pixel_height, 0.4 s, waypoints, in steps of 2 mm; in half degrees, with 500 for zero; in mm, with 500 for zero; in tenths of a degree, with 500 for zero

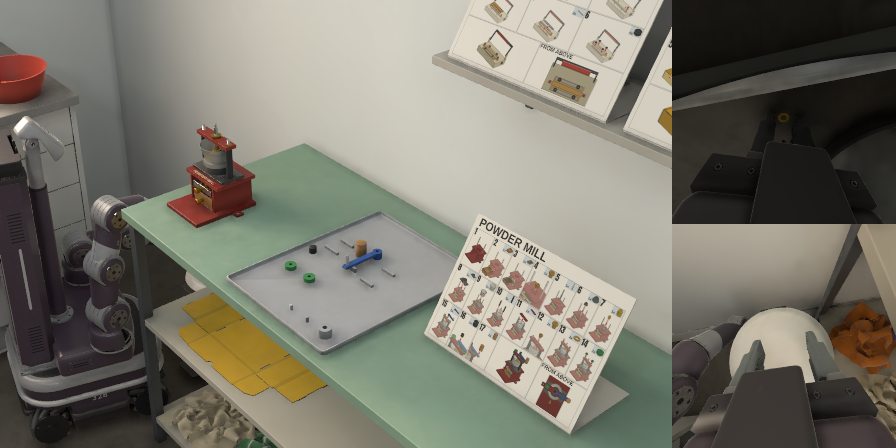R -346 1800 2795, 52 74 43, 64 0 -77, 60. L -353 2258 3029, -1 100 -1, 30 0 -95, 26. Base. Camera 2276, 0 52 85, 100 0 0

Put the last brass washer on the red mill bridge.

R225246238 L236320005501499500500 B500500500
